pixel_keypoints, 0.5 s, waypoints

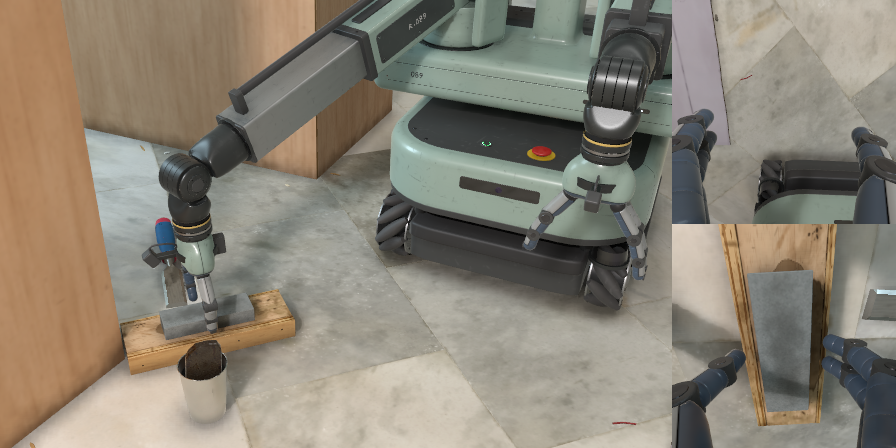R -217 138 1267, 3 84 54, -36 -49 79, 74, tips 0 -46 146, 12 45 147, -12 45 147. L 343 40 1055, 0 86 51, -90 -22 38, 126, tips 0 75 145, 12 -74 147, -12 -74 147. Camera 830, 0 -86 -51

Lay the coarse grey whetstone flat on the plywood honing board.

R361491483377610481363560485t500497500i500503500m500503500 L761426500
